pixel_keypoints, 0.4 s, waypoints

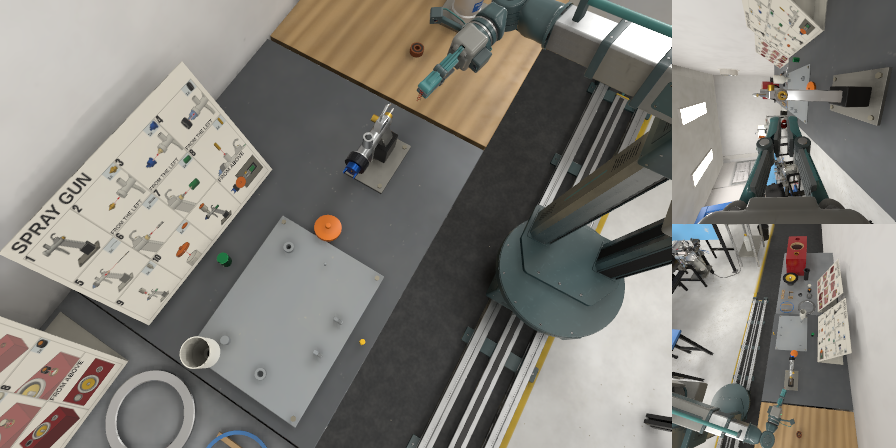R 177 -267 802, -71 70 -1, 8 9 99, 8. Base. Camera 856, 0 -32 -95

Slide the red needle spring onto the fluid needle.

R615261542570299522568309513 B501500500
